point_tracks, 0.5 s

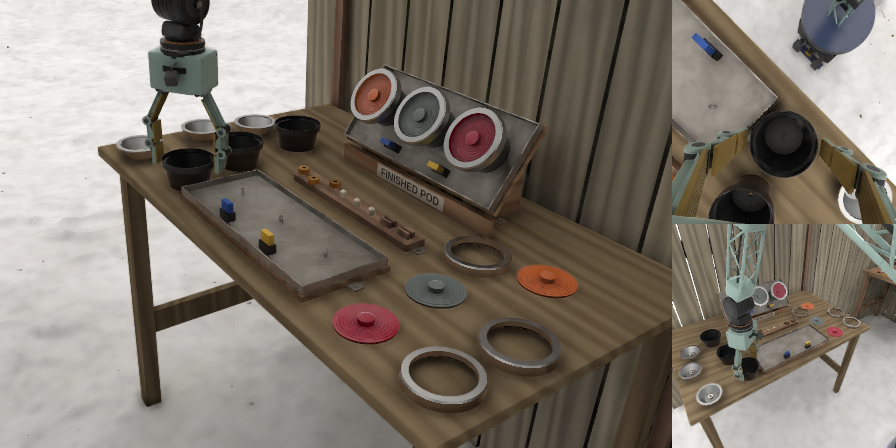R -322 -140 1586, -5 89 46, -96 -17 24, 134. Base. Camera 679, 5 -89 -46
0: (184.9, 106.1, 1.531)
1: (220.0, 164.4, 1.568)
2: (155.7, 153.6, 1.605)
base: (0.000, 0.000, 0.000)

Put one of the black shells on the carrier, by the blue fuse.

0: (184.9, 106.0, 1.531)
1: (208.2, 162.4, 1.574)
2: (167.1, 155.5, 1.598)
